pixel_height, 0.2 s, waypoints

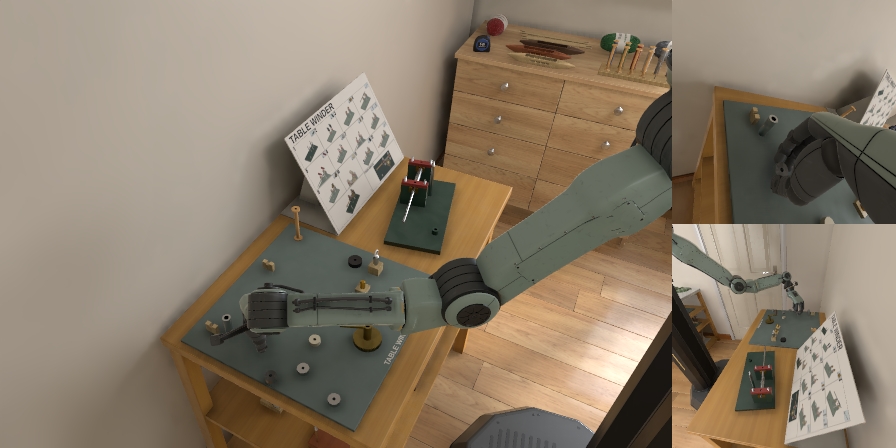R -184 938 689, 0 100 0, -28 0 96, 17, tips 20 37 148, 31 74 150, 8 73 150, -13 48 75. Base. Camera 976, -1 66 75, 100 2 0

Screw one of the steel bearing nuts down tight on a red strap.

R264325061501499500484t501511497i499493498m499494498r500500497 B500500500
